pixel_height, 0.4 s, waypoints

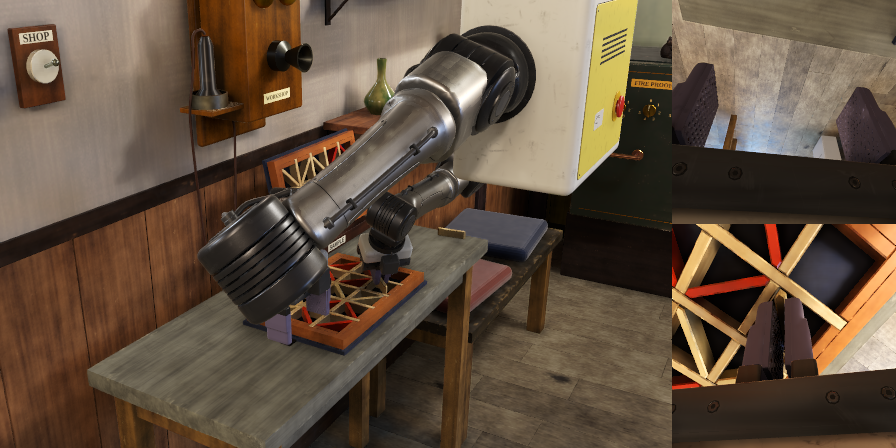R 85 615 1356, -9 88 46, 97 -2 23, 6. L -59 529 1000, 1 100 1, 52 -1 85, 94. Camera 668, 0 35 94, 100 1 0

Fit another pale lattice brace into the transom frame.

R378279039496500499494 L299318139
